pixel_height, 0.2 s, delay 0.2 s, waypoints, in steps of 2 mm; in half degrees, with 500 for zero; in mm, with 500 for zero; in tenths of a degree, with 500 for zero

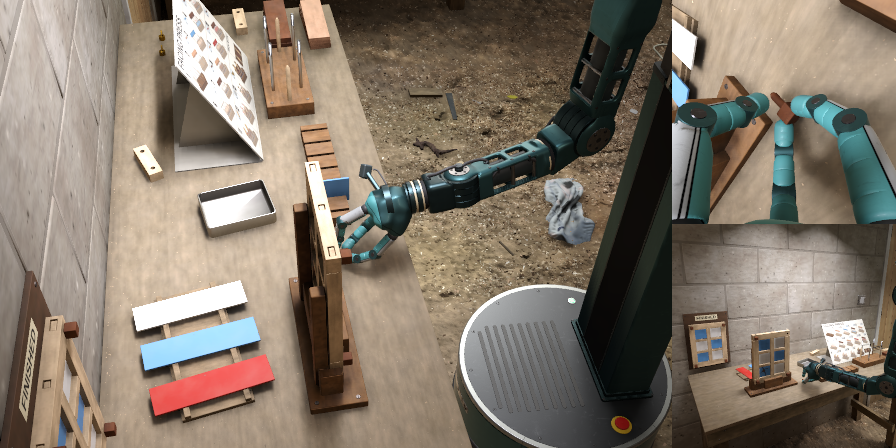R 4 1091 1061, -67 73 -12, 72 68 12, 20, tips 0 -24 153, 14 8 155, -13 8 155. Base. Camera 1926, -1 70 72, 100 2 0

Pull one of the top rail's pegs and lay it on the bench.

R346252411500500500485t500500500i488493495m513493493 B500500500
